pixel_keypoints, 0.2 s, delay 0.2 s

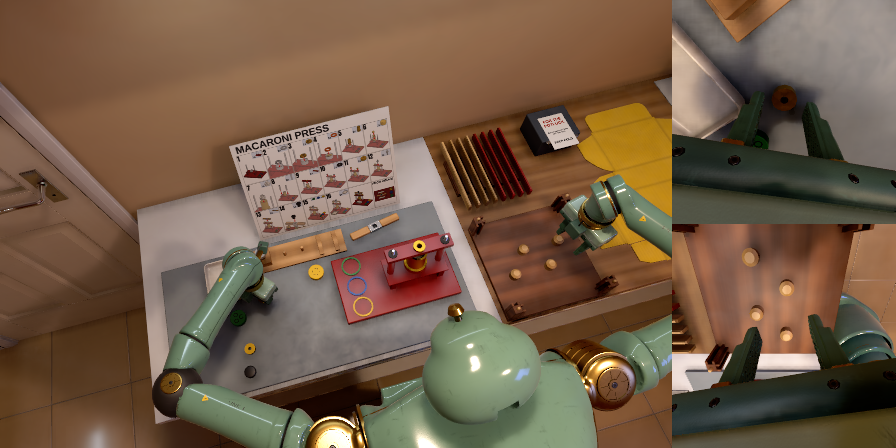R 557 38 1124, 5 43 90, 47 78 -41, 50. L -198 187 1246, 5 44 90, 85 45 -27, 42. Base. Camera 1240, -5 -43 -90

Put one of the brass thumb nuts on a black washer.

R754489500 L417585517436616515417599515 B500500500
